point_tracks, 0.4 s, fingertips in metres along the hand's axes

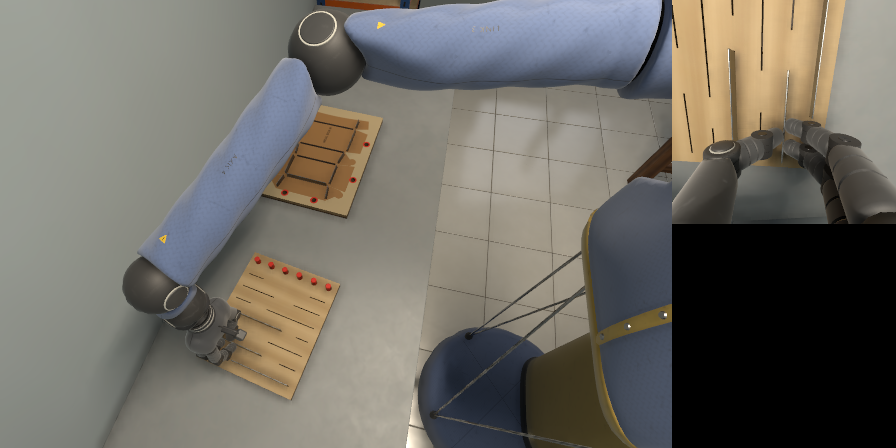R -249 266 862, 4 50 87, -38 81 -45, 0, tips 0 -12 177, 15 10 178, -15 10 178. Base. Camera 904, -4 -50 -86
0: (209.2, 325.1, 0.758)
1: (228.4, 334.9, 0.866)
2: (224.0, 343.2, 0.857)
3 thumb: (0.000, -0.012, 0.177)
4 index: (0.015, 0.010, 0.178)
5 middle: (-0.015, 0.010, 0.178)
base: (0.000, 0.000, 0.000)

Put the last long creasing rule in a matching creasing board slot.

0: (209.2, 324.9, 0.756)
1: (228.4, 334.9, 0.865)
2: (224.0, 343.2, 0.856)
3 thumb: (0.000, -0.003, 0.173)
4 index: (0.015, 0.004, 0.175)
5 middle: (-0.015, 0.002, 0.175)
